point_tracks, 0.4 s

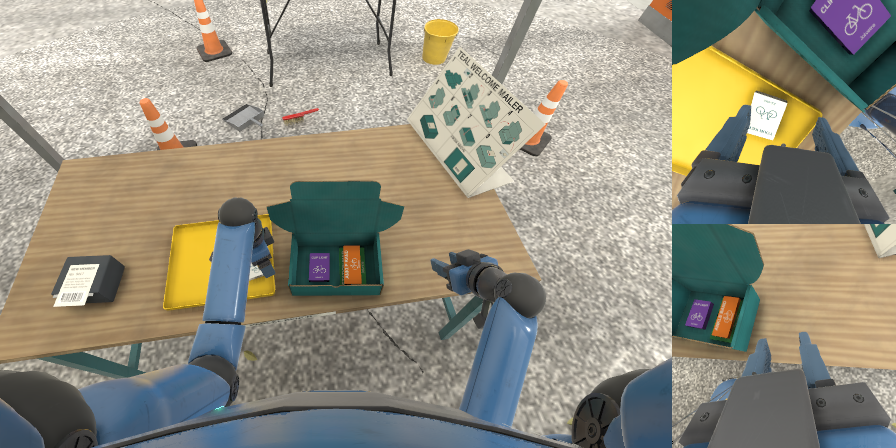R 252 88 759, -23 -14 96, 94 -29 18, 38. L -196 94 876, 4 50 86, 48 75 -45, 80. Base. Head 0 57. Camera 1681, 0 -54 -84
0: (477.9, 276.3, 0.644)
1: (433.1, 265.1, 0.754)
2: (455.0, 257.3, 0.765)
10: (250.0, 237.3, 0.772)
11: (269.0, 273.4, 0.854)
12: (254.8, 243.6, 0.899)
base: (0.000, 0.000, 0.000)
head: (-0.001, 1.002)

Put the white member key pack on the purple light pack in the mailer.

0: (477.6, 276.2, 0.644)
1: (432.9, 265.0, 0.754)
2: (454.8, 257.2, 0.765)
10: (235.3, 239.1, 0.799)
11: (252.0, 276.2, 0.875)
12: (244.2, 245.4, 0.926)
